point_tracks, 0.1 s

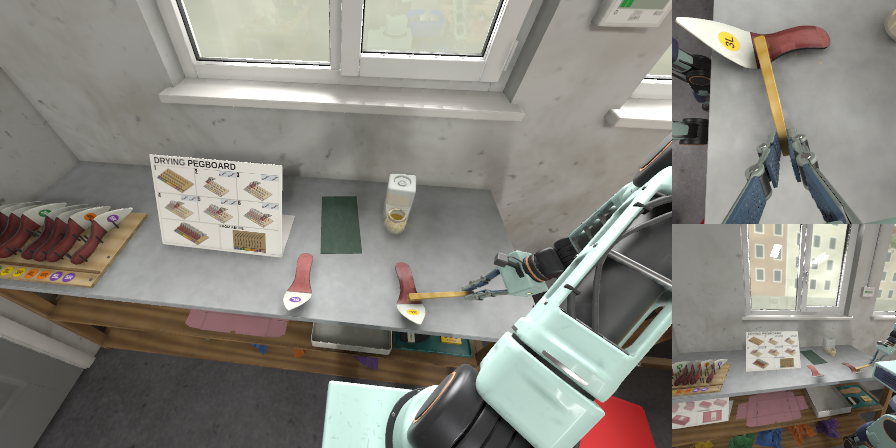R 387 195 785, -42 48 77, -4 -86 51, 12. Base. Head 6 49. Camera 761, 0 -66 -75
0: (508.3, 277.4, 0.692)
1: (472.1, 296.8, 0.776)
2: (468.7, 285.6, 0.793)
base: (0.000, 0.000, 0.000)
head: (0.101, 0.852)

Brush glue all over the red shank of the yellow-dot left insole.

0: (507.3, 278.0, 0.694)
1: (471.2, 296.7, 0.780)
2: (468.2, 286.7, 0.794)
head: (0.098, 0.850)
